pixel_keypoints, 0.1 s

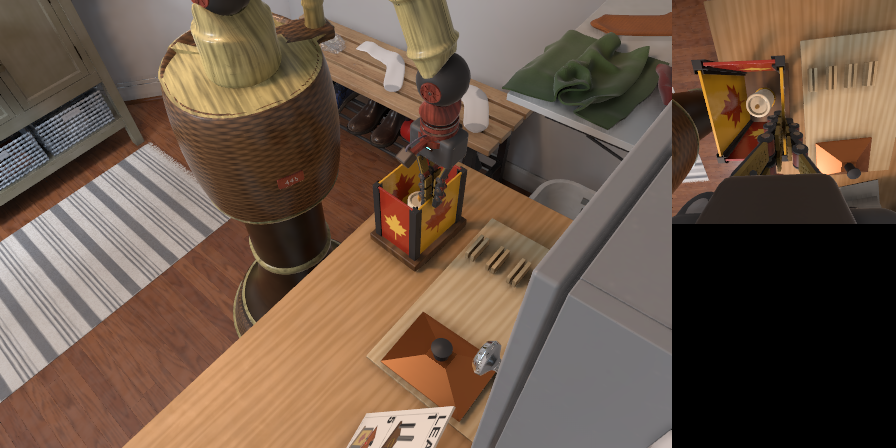R 192 -53 1013, 10 61 78, 68 53 -50, 3. Camera 956, -10 -62 -78

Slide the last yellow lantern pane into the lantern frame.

R600392500584446509609470490
